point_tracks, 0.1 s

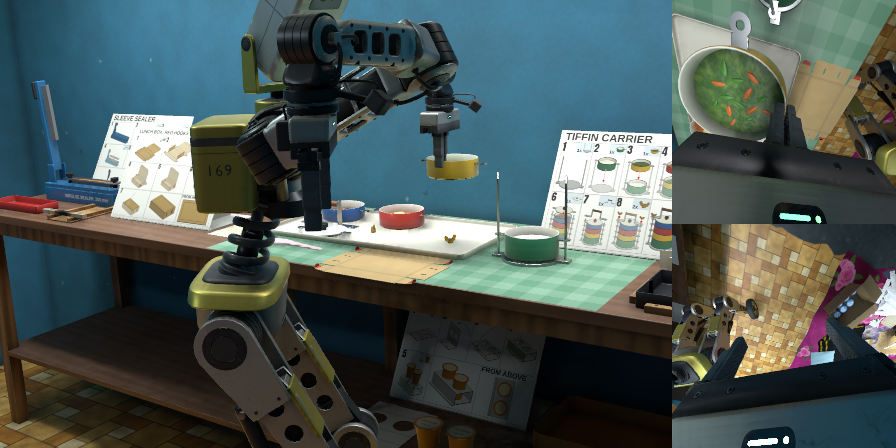R -22 -18 1068, 5 97 23, -8 24 -97, 110. L 246 -145 2008, 4 97 22, -57 21 -80, 4. Base. Camera 1349, -5 -97 -23
0: (312.1, 112.7, 1.040)
1: (322.5, 197.9, 1.131)
2: (311.9, 221.0, 1.006)
10: (438.9, 109.9, 1.981)
11: (437.2, 161.9, 1.998)
12: (441.9, 160.4, 2.017)
base: (0.000, 0.000, 0.000)

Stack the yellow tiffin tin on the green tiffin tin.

0: (312.0, 112.9, 1.040)
1: (322.5, 198.1, 1.131)
2: (311.8, 221.3, 1.005)
10: (457.5, 97.6, 1.945)
11: (456.2, 150.6, 1.964)
12: (460.0, 149.3, 1.980)
